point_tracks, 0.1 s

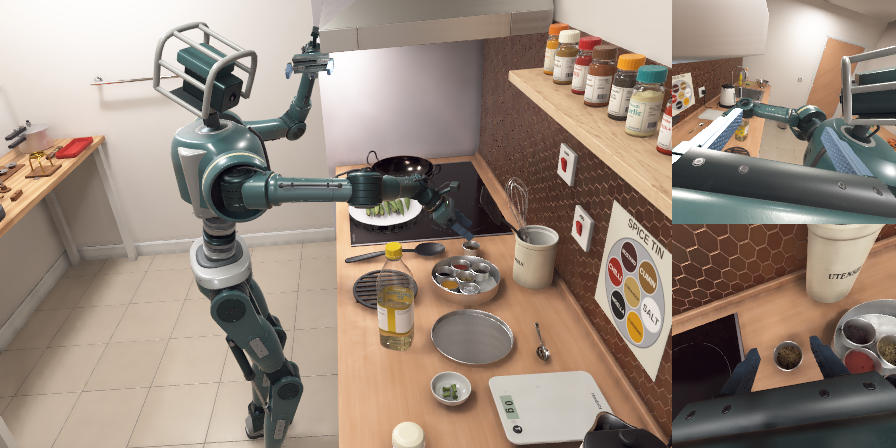R 392 16 1543, 78 60 20, -15 48 -86, 70. L -81 -442 1515, -6 56 -83, -99 5 11, 110. Base. Camera 1805, -9 -87 -49
0: (437.0, 204.2, 1.520)
1: (465.9, 221.3, 1.582)
2: (467.8, 236.2, 1.505)
10: (311.4, 59.3, 1.614)
11: (285.5, 73.4, 1.522)
12: (329.4, 69.6, 1.508)
base: (0.000, 0.000, 0.000)

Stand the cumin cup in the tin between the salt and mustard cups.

0: (437.4, 206.2, 1.524)
1: (466.2, 223.2, 1.586)
2: (468.2, 238.1, 1.509)
10: (311.4, 59.4, 1.615)
11: (285.5, 73.5, 1.522)
12: (329.4, 69.7, 1.508)
